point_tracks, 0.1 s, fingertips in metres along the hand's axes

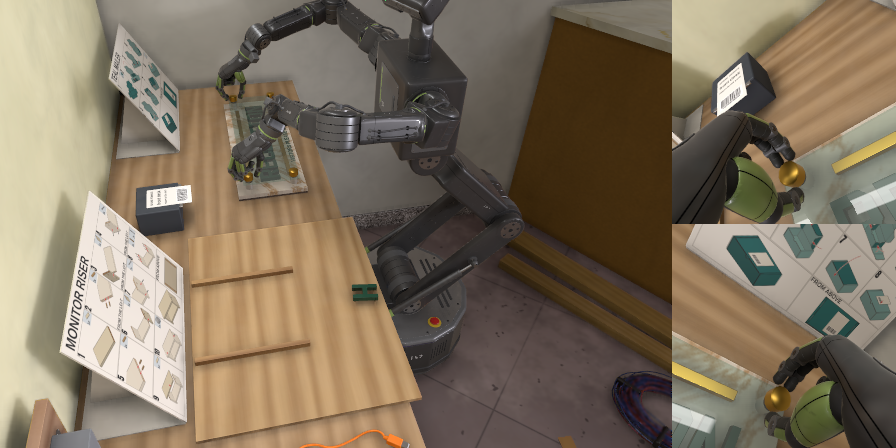R -351 -439 1921, 0 76 65, -99 8 -9, 30, tips 15 25 124, 23 69 125, 6 69 126, -10 40 66, -22 39 59. L -245 -139 1573, -2 76 65, 96 -17 23, 29, tips 15 -25 124, 24 -69 125, 6 -69 125, -10 -40 66, -21 -39 59. Base. Camera 984, 1 -76 -65
0: (227.9, 61.3, 1.843)
1: (239.5, 94.2, 1.923)
2: (224.8, 95.0, 1.918)
3 thumb: (0.015, 0.025, 0.124)
4 index: (0.023, 0.069, 0.125)
5 middle: (0.006, 0.069, 0.126)
6 ring: (-0.010, 0.040, 0.066)
7 little: (-0.022, 0.039, 0.059)
10: (243.8, 136.5, 1.494)
11: (256.2, 172.0, 1.578)
12: (238.7, 174.7, 1.567)
13 thumb: (0.015, -0.025, 0.124)
14 index: (0.024, -0.069, 0.125)
15 middle: (0.006, -0.069, 0.125)
16 ring: (-0.010, -0.040, 0.066)
17 little: (-0.021, -0.039, 0.059)
base: (0.000, 0.000, 0.000)

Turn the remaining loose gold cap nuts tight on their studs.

0: (228.0, 61.2, 1.843)
1: (239.1, 93.1, 1.929)
2: (225.0, 96.0, 1.913)
5 middle: (0.006, 0.068, 0.125)
6 ring: (-0.010, 0.039, 0.066)
7 little: (-0.021, 0.039, 0.059)
10: (243.7, 136.6, 1.495)
11: (255.2, 170.6, 1.584)
12: (239.5, 176.4, 1.562)
13 thumb: (0.015, -0.024, 0.124)
14 index: (0.024, -0.068, 0.125)
16 ring: (-0.010, -0.040, 0.065)
